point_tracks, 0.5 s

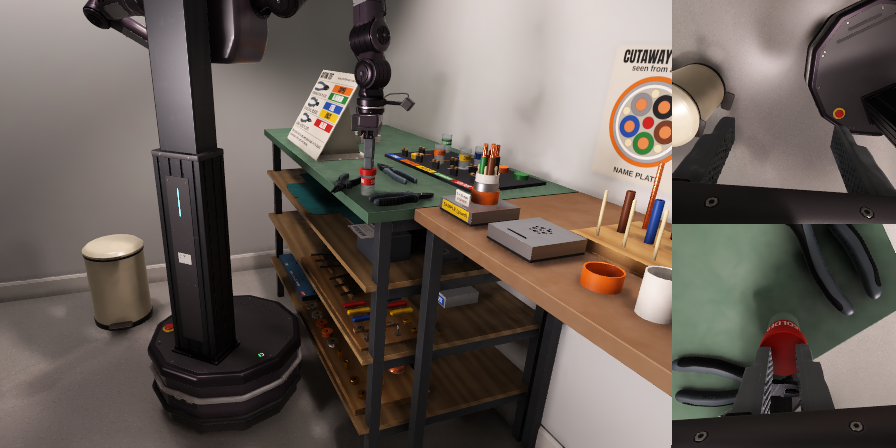R 81 -151 1137, -2 94 35, -19 34 -92, 18. L -541 -323 1715, -2 94 35, 60 29 -74, 75. Base. Camera 1187, 2 -94 -35
0: (370.0, 111.5, 1.095)
1: (368.8, 159.8, 1.154)
2: (366.9, 163.2, 1.119)
10: (185.6, 102.4, 1.672)
11: (193.5, 137.8, 1.679)
12: (184.0, 133.8, 1.750)
base: (0.000, 0.000, 0.000)

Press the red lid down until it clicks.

0: (369.6, 114.2, 1.097)
1: (368.3, 162.5, 1.153)
2: (366.7, 165.4, 1.124)
10: (185.6, 102.4, 1.673)
11: (193.5, 137.8, 1.679)
12: (184.0, 133.9, 1.750)
